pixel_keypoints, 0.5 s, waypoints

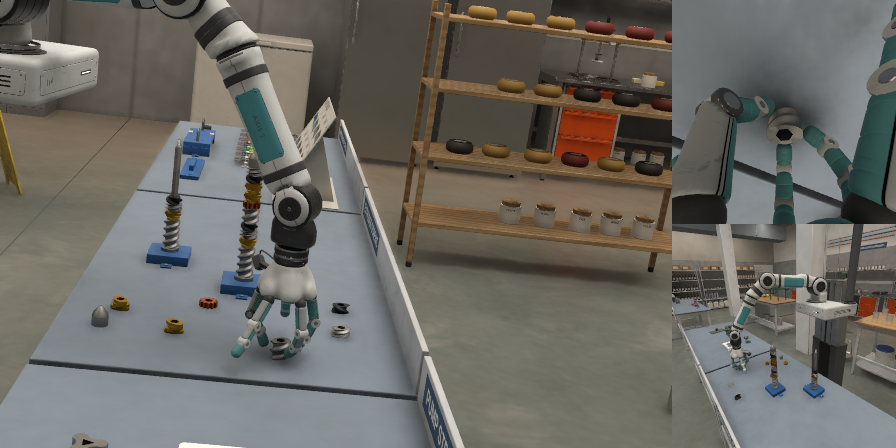R -98 208 1732, -13 96 25, 94 20 -28, 43, tips 0 -29 147, 113 -36 129, 17 24 147, -18 25 147, -109 -35 132. Base. Camera 677, 13 -96 -25

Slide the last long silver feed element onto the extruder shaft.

R452580500434673498453681502t500507500i499500501m496494500r504494500l497499497 B500500500
